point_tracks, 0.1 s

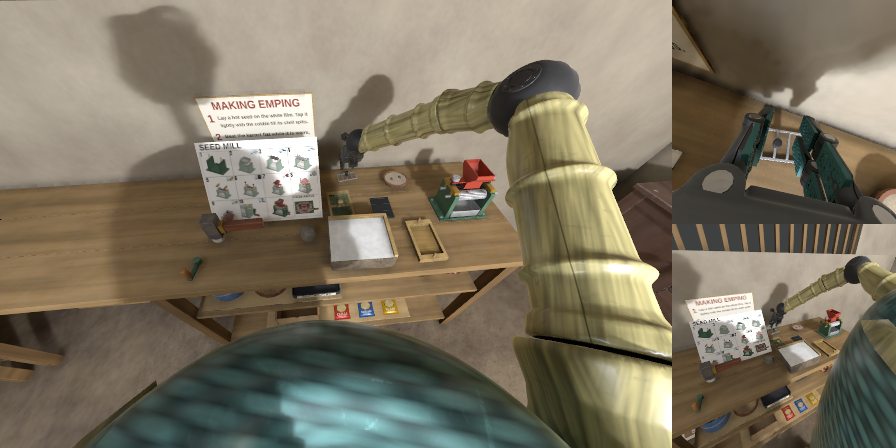R 50 -277 1011, -12 3 99, 98 -13 12, 36. Camera 675, 0 -64 -77
0: (351.2, 152.5, 0.892)
1: (340.0, 162.3, 1.008)
2: (352.1, 161.1, 1.014)

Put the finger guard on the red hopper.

0: (351.0, 155.3, 0.904)
1: (340.0, 164.7, 1.020)
2: (352.0, 163.5, 1.027)
